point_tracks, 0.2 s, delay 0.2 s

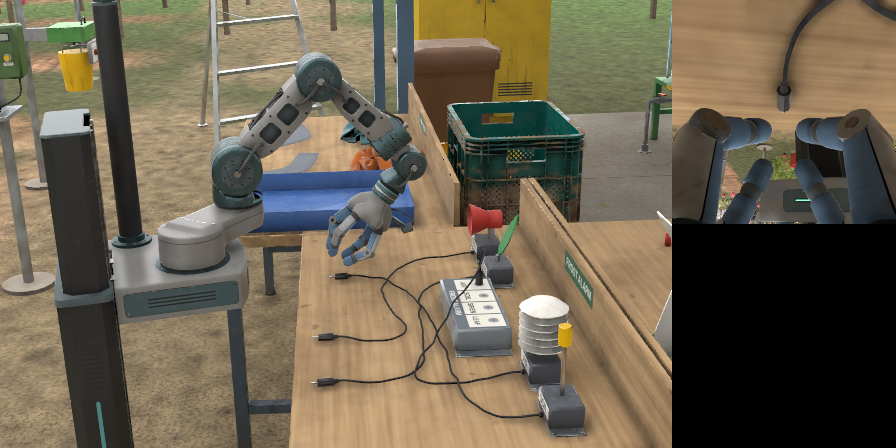R 11 64 2155, -59 78 20, -48 -15 -86, 38, tips 0 -29 157, 29 0 158, 0 28 158, -29 0 158. Base. Camera 847, -4 -94 -33
0: (370.5, 209.8, 2.131)
1: (345.6, 251.8, 2.180)
2: (333.6, 248.8, 2.130)
3: (0.000, -0.029, 0.157)
4: (0.029, 0.000, 0.158)
5: (0.000, 0.028, 0.158)
6: (-0.029, 0.000, 0.158)
base: (0.000, 0.000, 0.000)

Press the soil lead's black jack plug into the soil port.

0: (370.0, 210.8, 2.132)
1: (345.5, 252.8, 2.182)
2: (333.4, 249.9, 2.131)
4: (0.029, 0.000, 0.157)
5: (0.000, 0.029, 0.158)
base: (0.000, 0.000, 0.001)
